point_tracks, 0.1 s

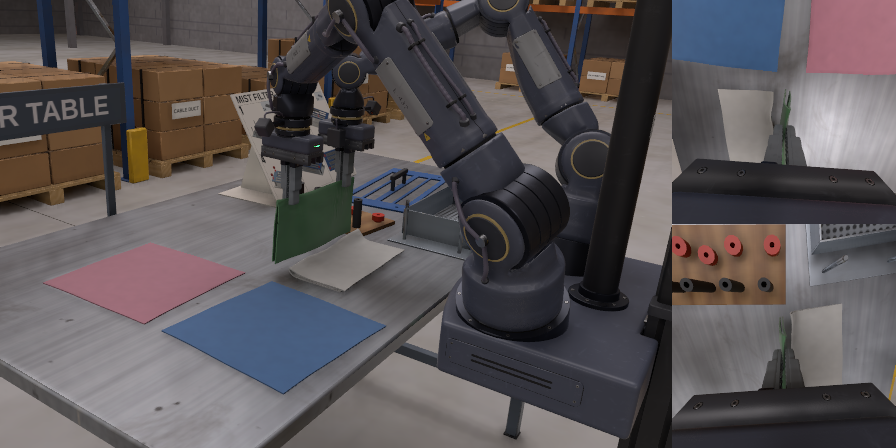R 16 -91 1319, -5 94 33, 81 23 -54, 4. L -85 -50 1186, -5 94 32, -81 -23 54, 4. Base. Camera 491, 5 -94 -33
0: (345.6, 122.0, 1.280)
1: (337.9, 178.2, 1.326)
2: (347.4, 180.4, 1.313)
10: (291.6, 132.9, 1.147)
11: (284.8, 194.9, 1.192)
12: (294.9, 197.6, 1.179)
base: (0.000, 0.000, 0.000)

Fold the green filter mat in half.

0: (344.8, 123.2, 1.282)
1: (337.9, 179.4, 1.326)
2: (345.7, 181.2, 1.316)
10: (291.1, 134.6, 1.150)
11: (285.2, 196.7, 1.194)
12: (293.5, 198.9, 1.183)
